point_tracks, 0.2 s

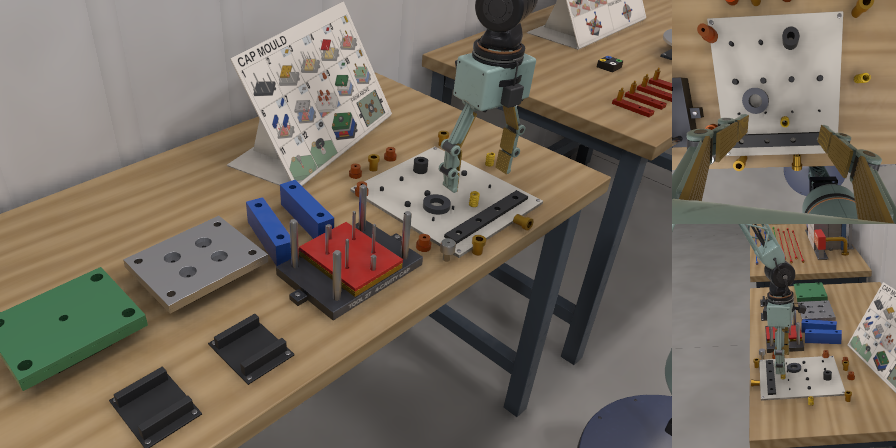R 282 -102 1314, -2 81 59, 85 -30 43, 126. Camera 780, 0 -80 -60
0: (486.2, 117.0, 1.243)
1: (448.5, 181.3, 1.283)
2: (504.4, 162.0, 1.345)

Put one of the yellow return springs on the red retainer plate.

0: (485.5, 120.2, 1.246)
1: (448.4, 184.4, 1.288)
2: (504.2, 164.1, 1.349)
